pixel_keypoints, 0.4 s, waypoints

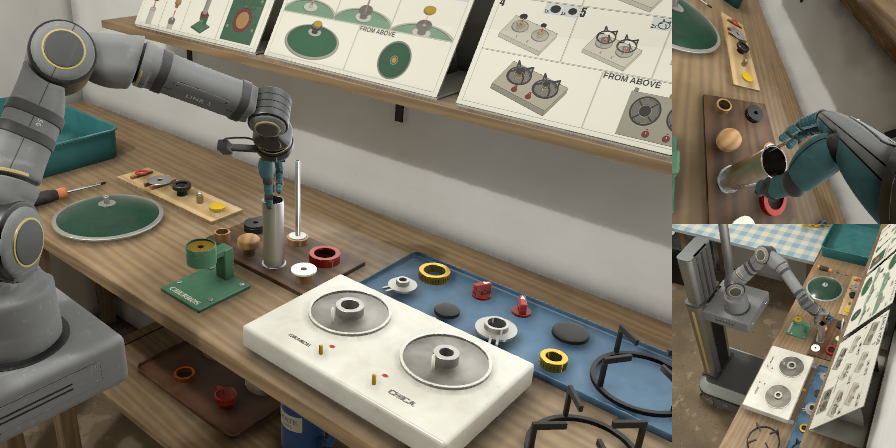R -117 -53 1312, -2 90 43, 4 -43 90, 54, tips 13 6 105, 18 72 106, 3 73 105. Base. Camera 1499, 2 -90 -43

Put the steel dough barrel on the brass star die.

R435381509434484512438462505t500505500i500496500m500495500 B500500500
